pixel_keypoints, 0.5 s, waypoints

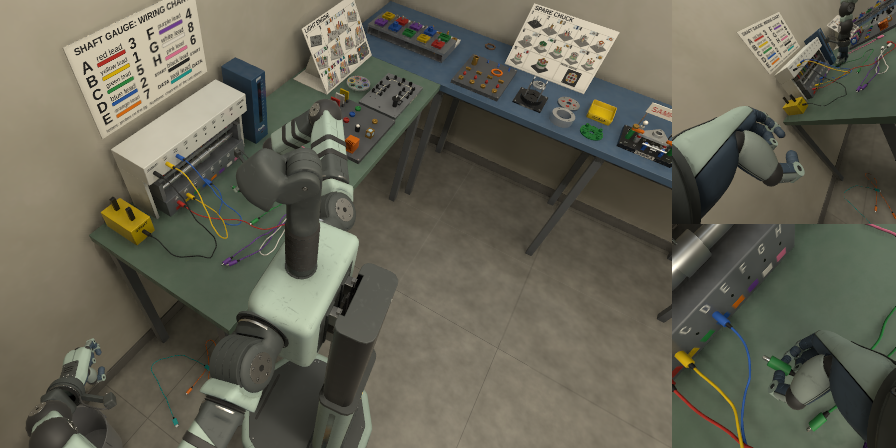R -350 -112 1555, -75 63 21, 17 -13 98, 2, tips 14 28 89, 15 48 91, 6 37 53, -9 36 47. L -522 305 987, 5 26 97, 31 91 -26, 14, tips 14 -21 90, 14 -58 92, 5 -37 62, -8 -34 56. Base. Camera 2106, 8 -61 -79

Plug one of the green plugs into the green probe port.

R411438503382460505383462498t503515492i503486491m500500500r500500500 L233706500268712501265693499t500500500i500500500m500500500r500500500 B500500500
